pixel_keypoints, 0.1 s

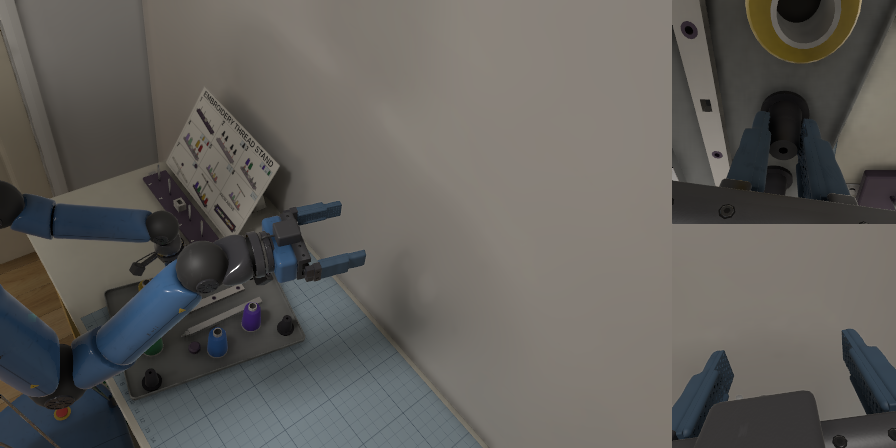R 14 15 839, 93 -21 29, 35 73 -59, 94. L -392 145 1367, -1 61 79, -44 -71 55, 25. Base. Camera 1198, 17 -66 -73

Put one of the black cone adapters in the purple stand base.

L336531493344562492349580495
